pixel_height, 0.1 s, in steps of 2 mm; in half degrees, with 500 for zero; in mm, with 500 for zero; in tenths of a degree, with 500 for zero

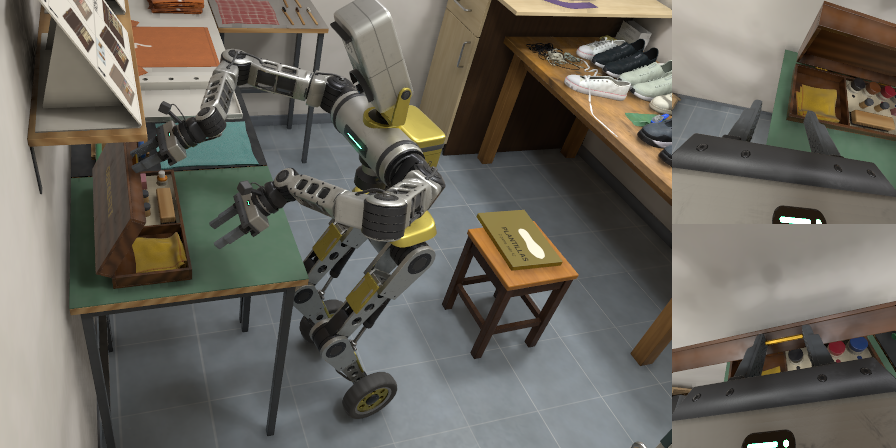R -365 934 1245, -83 50 -26, -30 0 95, 50. L -138 983 1064, -75 62 -23, -30 0 95, 60. Base. Camera 1965, 9 65 76, 99 -14 0

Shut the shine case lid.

R156168500502500492492 L217232491 B500500500
